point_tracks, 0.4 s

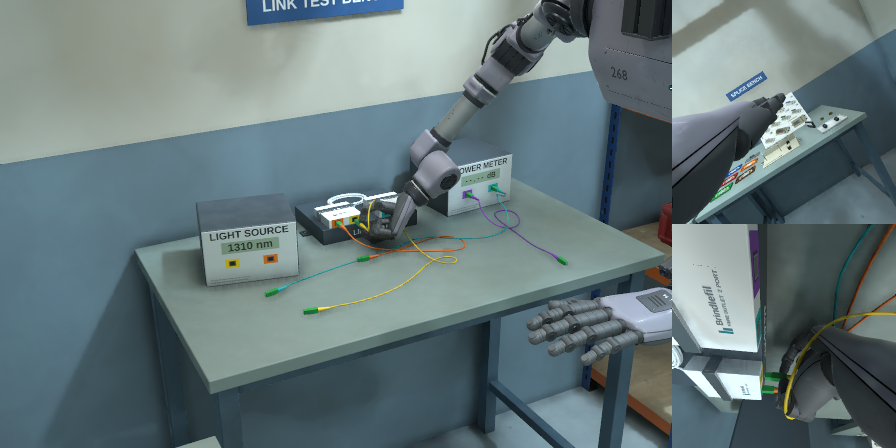R 50 1 1836, -99 8 6, 9 99 13, 0, tips 15 37 108, 22 56 109, 5 45 64, -12 43 56, -28 40 52. L 302 176 979, -50 82 28, 81 34 48, 29, tips 56 -104 74, 30 -143 97, 5 -153 102, -20 -145 97, -44 -122 85. Base. Camera 789, -3 -92 -40
0: (409.2, 219.4, 1.829)
1: (356.4, 219.2, 1.835)
2: (357.1, 227.9, 1.837)
3: (0.015, 0.037, 0.108)
4: (0.022, 0.056, 0.109)
5: (0.005, 0.045, 0.064)
6: (-0.012, 0.043, 0.056)
7: (-0.028, 0.040, 0.052)
10: (641.9, 288.6, 0.946)
11: (595.3, 371.9, 0.991)
12: (568.6, 361.8, 0.968)
13: (0.056, -0.104, 0.074)
14: (0.030, -0.143, 0.097)
15: (0.005, -0.153, 0.102)
16: (-0.020, -0.145, 0.097)
17: (-0.044, -0.122, 0.085)
base: (0.000, 0.000, 0.000)

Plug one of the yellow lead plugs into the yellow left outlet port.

0: (407.8, 217.5, 1.835)
1: (355.1, 218.0, 1.840)
2: (355.9, 226.6, 1.843)
3: (0.016, 0.041, 0.106)
4: (0.022, 0.052, 0.107)
10: (641.8, 288.5, 0.946)
11: (595.2, 371.8, 0.991)
12: (568.7, 361.8, 0.968)
13: (0.055, -0.104, 0.074)
